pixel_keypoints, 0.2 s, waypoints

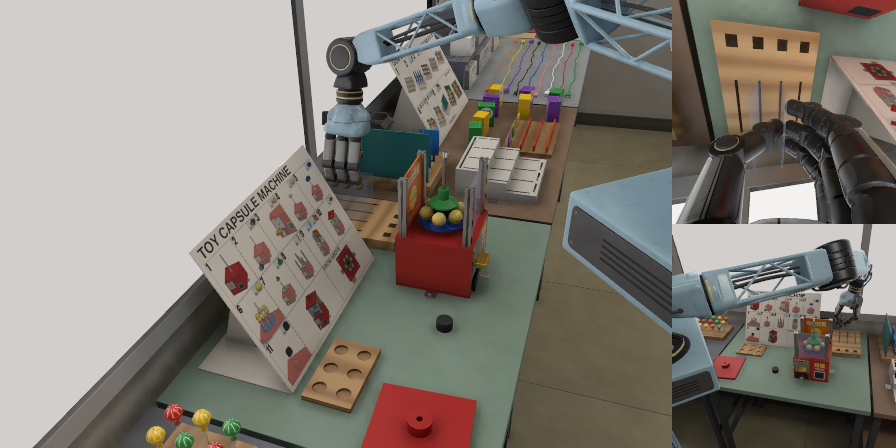R 28 -108 1432, -1 94 35, -37 32 -87, 0, tips 0 -12 175, 30 10 178, 0 9 178, -30 9 178. Camera 785, -7 -85 -52

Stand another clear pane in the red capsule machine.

R512336490513411491510415491t500524487i500488495m500486494r500486494
